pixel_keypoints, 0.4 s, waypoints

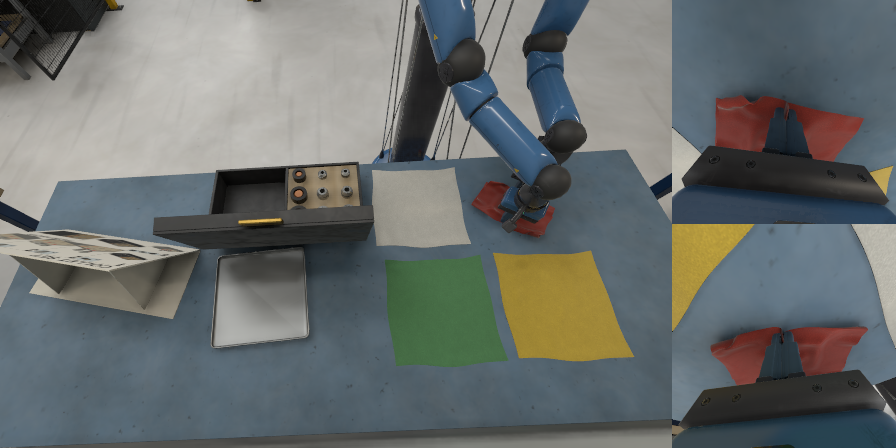R 484 -17 857, 13 32 94, -85 -44 27, 4. L 531 -88 893, 2 50 86, 86 44 -27, 5. Base. Camera 788, -4 -46 -89

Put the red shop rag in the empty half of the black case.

R692461486674488489668485486 L704410487684453490679449487 B500500500
